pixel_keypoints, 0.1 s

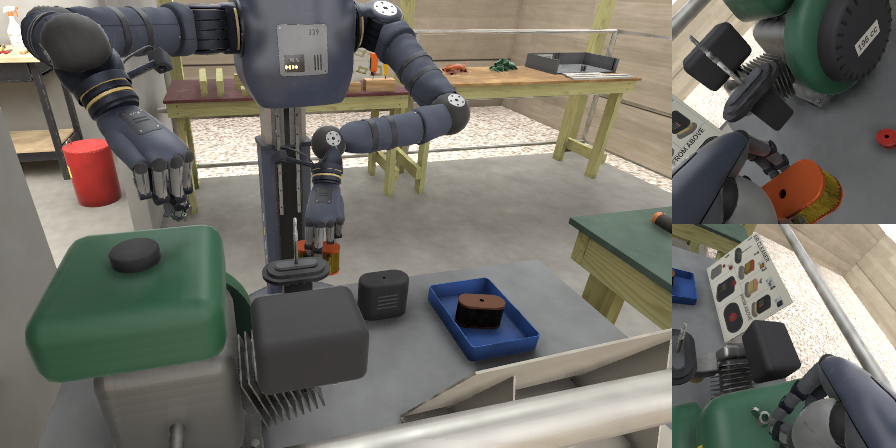R -214 -19 580, -2 87 48, 86 26 -45, 0, tips 15 38 124, 16 52 125, 7 45 64, -10 43 57, -21 42 52. L -40 53 909, -1 88 48, 7 -48 88, 38, tips 15 -19 124, 23 -72 125, 7 -72 125, -10 -41 57, -22 -41 51. Base. Camera 633, 2 -88 -48

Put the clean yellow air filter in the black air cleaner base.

R322343499t501507498i501493498m500500500r500500500l500500500 L479459500482529493480545508t502473493i499512497m499512496r500499499l500500499 B500500500
